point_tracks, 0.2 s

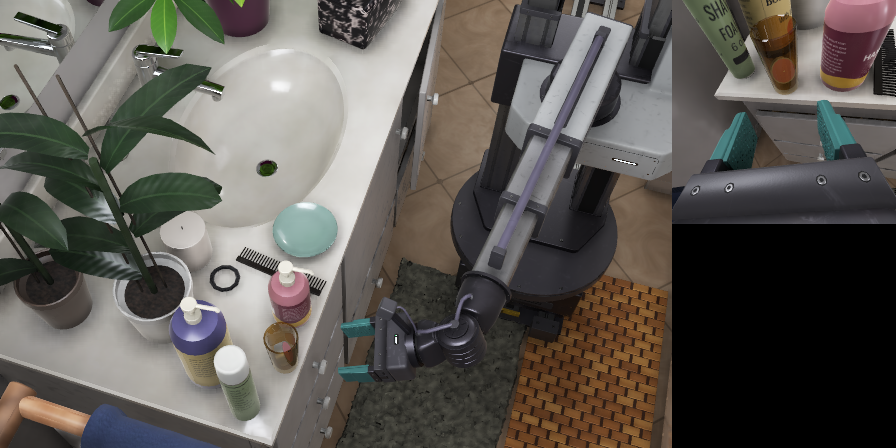R 23 206 1293, -93 15 34, 6 -84 54, 66. Base. Camera 1257, -2 -54 -84
0: (421.1, 343.1, 1.253)
1: (348.0, 375.5, 1.270)
2: (350.6, 326.2, 1.316)
base: (0.000, 0.000, 0.000)

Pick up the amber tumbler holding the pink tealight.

0: (409.5, 342.4, 1.254)
1: (336.7, 374.8, 1.271)
2: (339.7, 325.6, 1.317)
